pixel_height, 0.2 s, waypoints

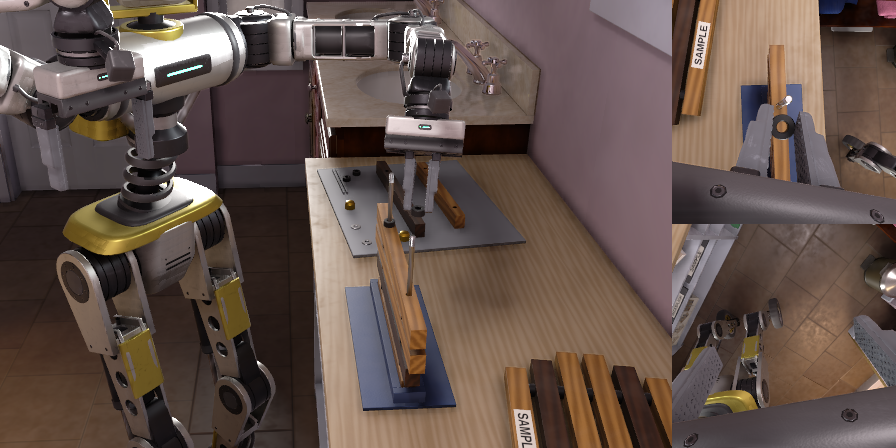R -267 341 820, 0 100 0, -62 0 -78, 110. L 122 472 989, -9 87 -49, -98 0 18, 19. Base. Camera 778, 0 46 89, 100 -1 0

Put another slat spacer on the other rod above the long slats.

R103161437 L417203308500500500494 B500500500
